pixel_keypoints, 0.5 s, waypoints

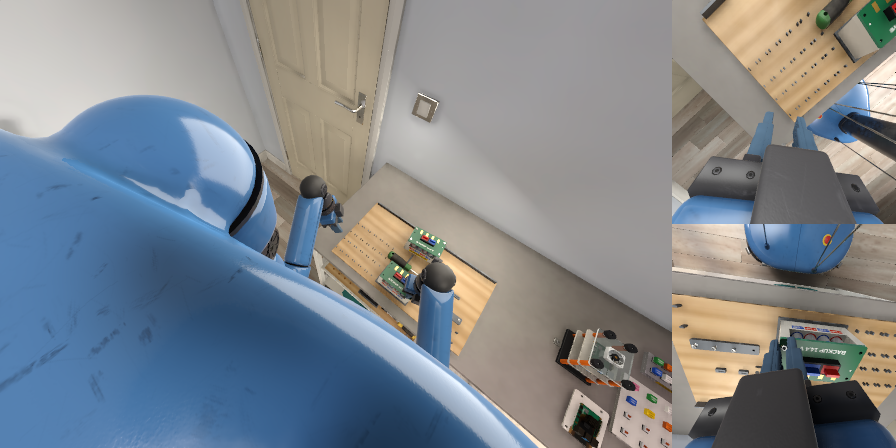R 255 240 754, 0 48 88, -92 -35 19, 11. L 8 4 817, 32 47 82, -5 88 -48, 30. Base. Camera 874, 0 -48 -88

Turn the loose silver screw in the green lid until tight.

R586592499577609498572601500 L489474500 B500500500
